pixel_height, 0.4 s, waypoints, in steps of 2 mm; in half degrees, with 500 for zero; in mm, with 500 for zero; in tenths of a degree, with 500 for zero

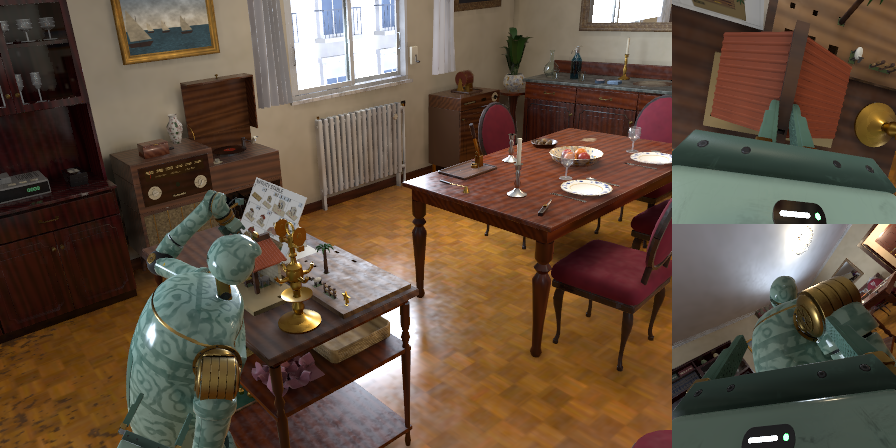R -454 863 1044, 33 -51 79, 86 51 -3, 110. L -403 852 1946, 35 90 27, 61 0 -79, 16. Base. Camera 1814, -3 38 92, 100 7 0

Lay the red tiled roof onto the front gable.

R163408475500500500500 L243242480500500500515 B500500500
